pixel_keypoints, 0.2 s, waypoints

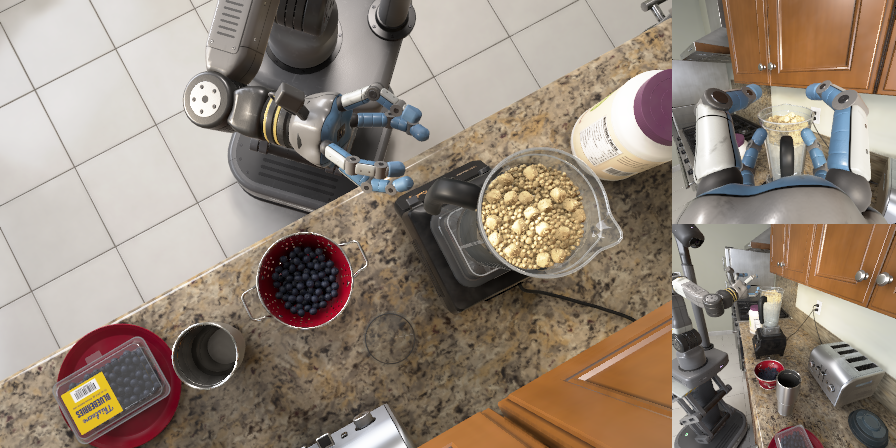R 74 -78 658, 91 27 -30, -4 80 60, 65, tips 0 -39 123, 39 0 123, 0 39 123, -39 0 123. Camera 1149, 2 -11 -99

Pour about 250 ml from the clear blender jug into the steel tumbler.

R467358530570340530561447532t500500500i500500500m500500500r500500500
